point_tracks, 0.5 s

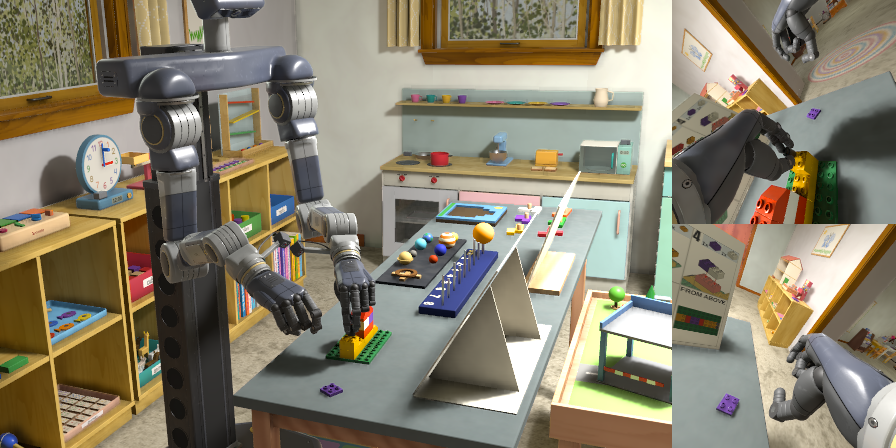R -52 203 1416, 39 92 10, 57 -15 -81, 27, tips 16 18 106, 16 75 107, 6 43 74, -10 40 66, -21 39 59. L 30 208 1607, 10 99 -5, -14 6 99, 9, tips 15 -34 124, 24 -58 126, 6 -59 125, -10 -41 60, -21 -40 55. Base. Camera 1444, -3 -96 -27
0: (280.0, 275.3, 1.404)
1: (299.5, 336.2, 1.435)
2: (313.4, 335.3, 1.397)
3: (0.016, 0.018, 0.106)
4: (0.016, 0.075, 0.107)
5: (0.006, 0.043, 0.074)
6: (-0.010, 0.040, 0.066)
7: (-0.021, 0.039, 0.059)
10: (343.8, 266.2, 1.613)
11: (348.5, 324.2, 1.621)
12: (350.8, 325.1, 1.593)
13: (0.015, -0.034, 0.124)
14: (0.024, -0.058, 0.126)
15: (0.006, -0.059, 0.125)
16: (-0.010, -0.041, 0.060)
17: (-0.021, -0.040, 0.055)
base: (0.000, 0.000, 0.000)

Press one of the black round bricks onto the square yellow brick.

0: (280.0, 275.2, 1.404)
1: (299.4, 336.2, 1.435)
2: (313.4, 335.2, 1.397)
3: (0.016, 0.017, 0.106)
4: (0.016, 0.076, 0.107)
5: (0.006, 0.043, 0.075)
6: (-0.010, 0.040, 0.067)
10: (343.9, 269.3, 1.612)
11: (349.5, 327.3, 1.616)
12: (351.0, 328.0, 1.596)
13: (0.016, -0.038, 0.123)
14: (0.023, -0.054, 0.125)
15: (0.006, -0.057, 0.125)
17: (-0.022, -0.040, 0.054)
